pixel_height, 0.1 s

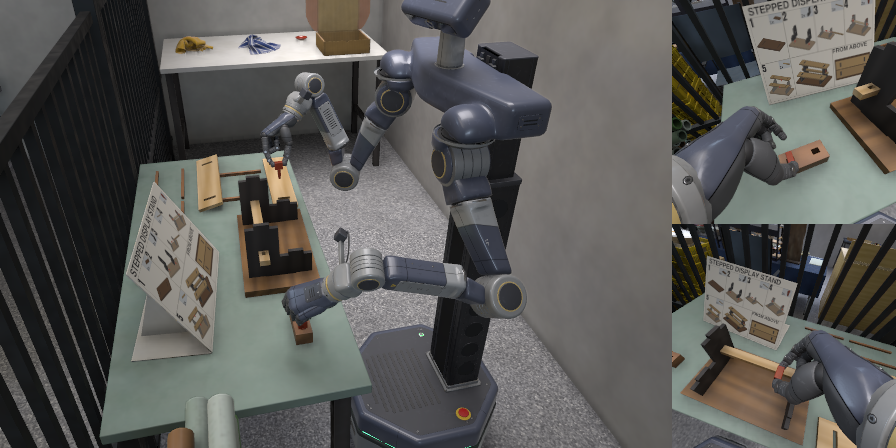R -159 671 1342, 10 88 -45, -98 1 -21, 8, tips 15 30 124, 15 61 125, 7 45 63, -10 43 56, -22 42 51. L -72 819 906, -10 88 46, 98 0 22, 24, tips 15 -20 124, 15 -73 125, 6 -43 74, -10 -40 66, -21 -39 60. Base. Camera 916, 0 55 84, 100 0 0

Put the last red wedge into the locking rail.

R272154244501500501492t502519494i503482494m500500500r500500500l500500500 L302307097500500500501t500500500i501501500m501500500r500500500l500500500 B500500500
